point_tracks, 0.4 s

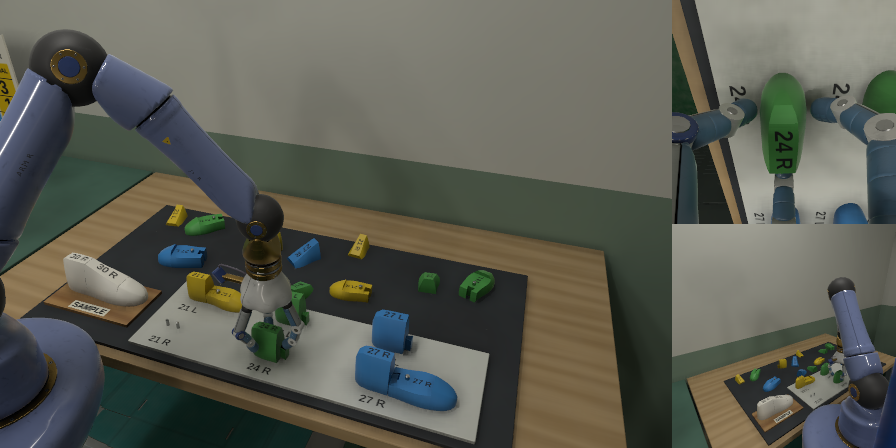R -120 203 962, -1 85 53, 78 -33 53, 50, tips 0 -33 146, 29 16 147, -29 16 146. Base. Camera 731, 0 -85 -52
0: (264.4, 283.3, 0.898)
1: (252.2, 344.3, 0.943)
2: (284.8, 327.2, 0.980)
3: (0.000, -0.033, 0.146)
4: (0.029, 0.016, 0.147)
5: (-0.029, 0.016, 0.146)
base: (0.000, 0.000, 0.000)

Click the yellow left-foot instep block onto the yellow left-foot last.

0: (262.8, 272.2, 0.887)
1: (250.2, 334.6, 0.932)
2: (283.8, 317.4, 0.969)
